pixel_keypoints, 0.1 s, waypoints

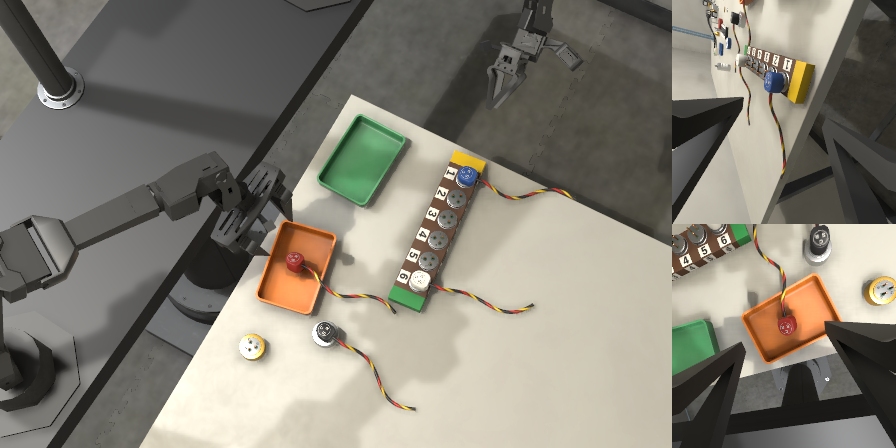R -100 16 1839, 39 47 79, -53 82 -23, 66. L 280 -212 1964, -35 91 25, 29 -15 95, 66. Camera 2690, -7 -33 -94

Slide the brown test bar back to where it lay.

done
